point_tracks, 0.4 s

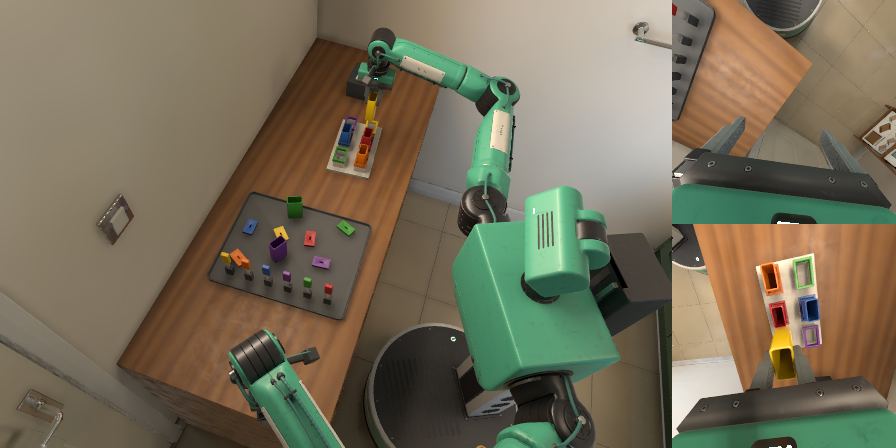R 119 -403 1493, -6 55 83, -96 -25 9, 27. L -140 332 921, -6 55 84, 11 84 -54, 110. Base. Camera 2052, 6 -55 -84
0: (376.6, 68.9, 1.394)
1: (378.6, 101.2, 1.491)
2: (364.6, 98.0, 1.496)
10: (260.7, 371.7, 0.821)
11: (266.2, 422.7, 0.886)
12: (264.6, 356.0, 0.956)
base: (0.000, 0.000, 0.000)

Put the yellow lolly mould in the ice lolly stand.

0: (378.7, 72.7, 1.455)
1: (376.8, 102.3, 1.554)
2: (371.1, 101.0, 1.556)
10: (260.6, 371.8, 0.821)
11: (266.1, 422.8, 0.886)
12: (264.6, 356.1, 0.956)
